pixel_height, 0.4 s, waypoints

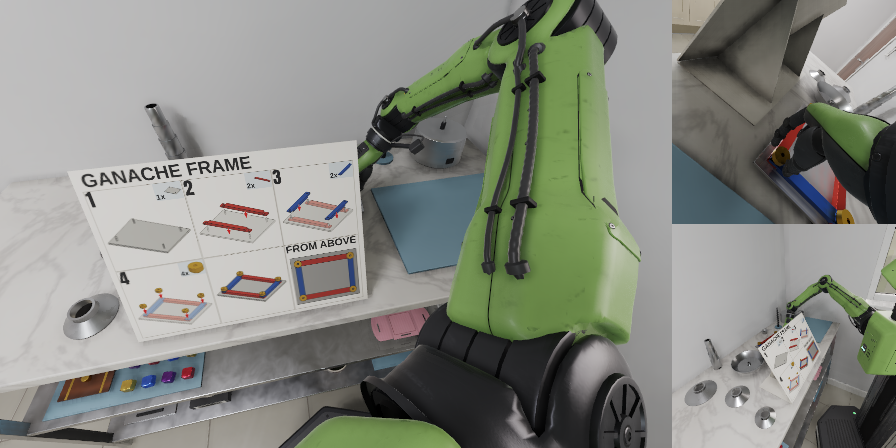R 45 451 499, 0 100 0, -94 0 -34, 6, tips -2 32 125, 32 62 125, 7 44 71, -10 42 64. Base. Head -38 48. Camera 492, 0 74 67, 100 0 0

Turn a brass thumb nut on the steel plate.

R353195041500500500494t513510500i492489497m500500499r500500500 B500500500
